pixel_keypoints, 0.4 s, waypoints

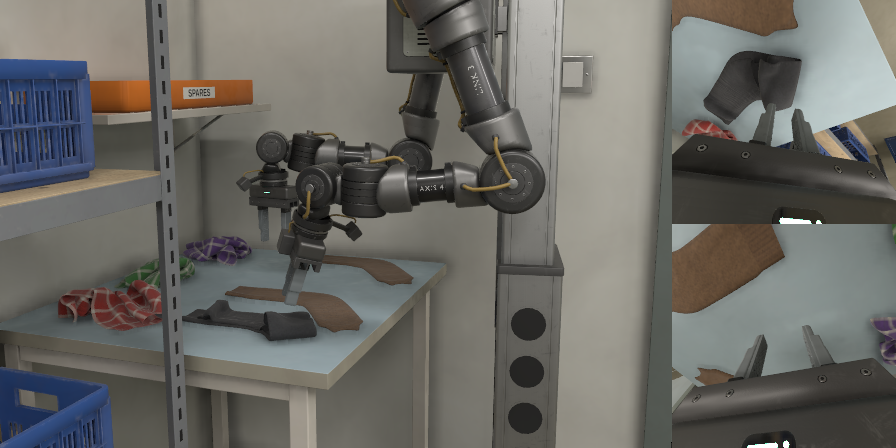R -141 30 1800, 1 98 18, -83 -9 55, 50. L -81 123 1373, -28 91 32, 19 38 -91, 24. Base. Camera 1236, -1 -98 -18

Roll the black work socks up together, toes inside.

R437441500 L496556489470647503463613505 B500500500
